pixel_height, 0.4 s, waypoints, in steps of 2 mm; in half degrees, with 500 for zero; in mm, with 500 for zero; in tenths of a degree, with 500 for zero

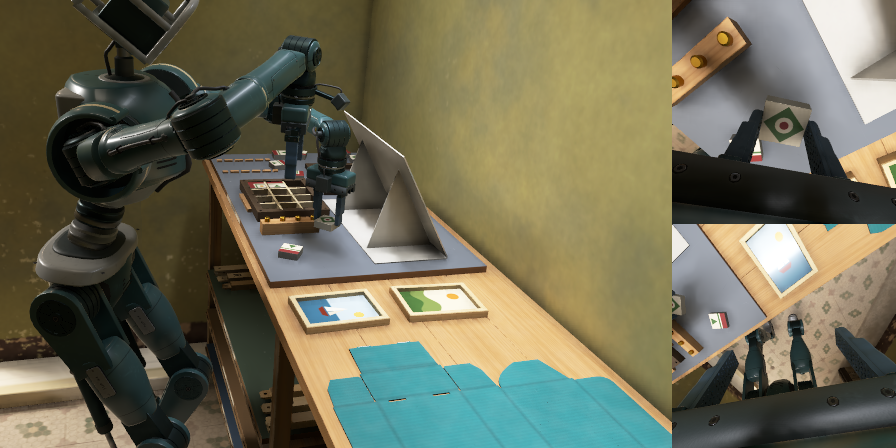R -47 415 1291, 0 100 0, -5 0 -100, 110. L 33 632 1560, 1 100 0, 87 -1 -49, 47. Base. Camera 1590, 3 38 92, 100 -8 0

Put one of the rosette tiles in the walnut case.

R293162588 L304195479500457501490 B500500500
